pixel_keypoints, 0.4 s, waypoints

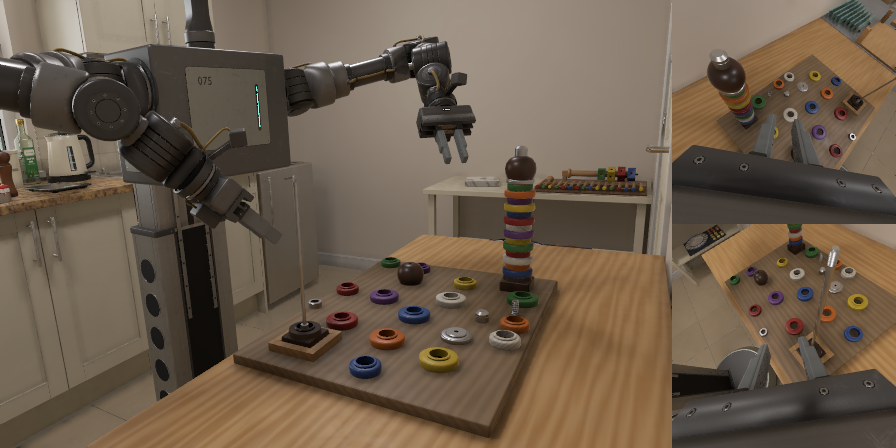R -110 13 772, 64 56 53, 54 16 -83, 40. L 240 -136 984, 9 84 -54, -100 7 -7, 23. Camera 379, -5 -97 -22

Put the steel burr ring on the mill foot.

R425528633456573631478583649 L604421423618497415641493430
